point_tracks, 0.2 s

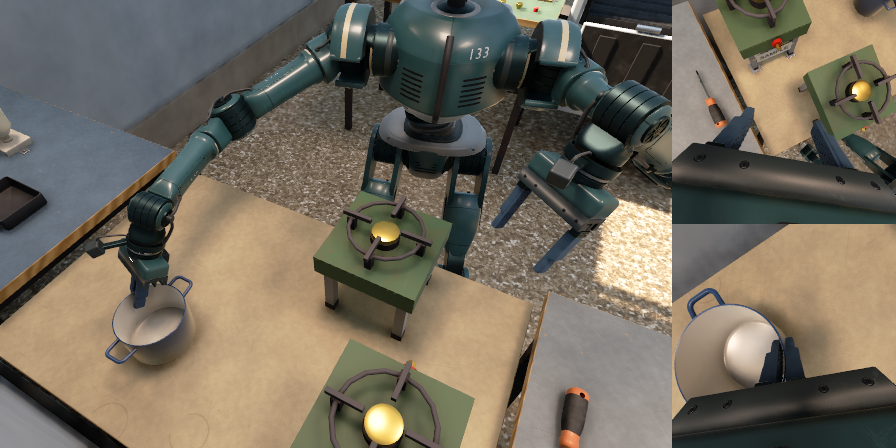R -402 153 860, -31 85 43, -69 -52 50, 6. L 268 26 614, -36 74 58, -42 -68 60, 80. Base. Camera 803, -2 -67 -74
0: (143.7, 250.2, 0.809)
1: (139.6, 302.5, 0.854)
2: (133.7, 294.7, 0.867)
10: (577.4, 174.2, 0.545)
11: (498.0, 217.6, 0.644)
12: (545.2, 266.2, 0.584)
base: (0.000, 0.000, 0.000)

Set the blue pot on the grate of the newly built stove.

0: (142.3, 247.4, 0.801)
1: (137.5, 299.2, 0.848)
2: (132.9, 293.2, 0.858)
10: (577.1, 174.3, 0.545)
11: (497.7, 217.7, 0.644)
12: (544.9, 266.3, 0.584)
